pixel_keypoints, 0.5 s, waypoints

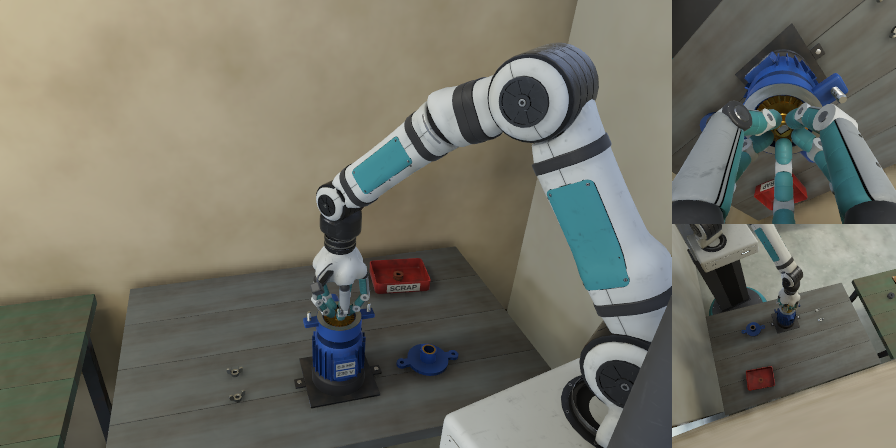R 6 170 1062, -1 86 51, -20 -51 84, 18, tips 0 -17 146, 16 -5 146, 10 12 146, -11 14 146, -18 -6 146. Base. Camera 890, 1 -86 -52

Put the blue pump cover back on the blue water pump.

R530523492532613483524584503t500486501i513496501m508512501r493511501l488496501 B500500500
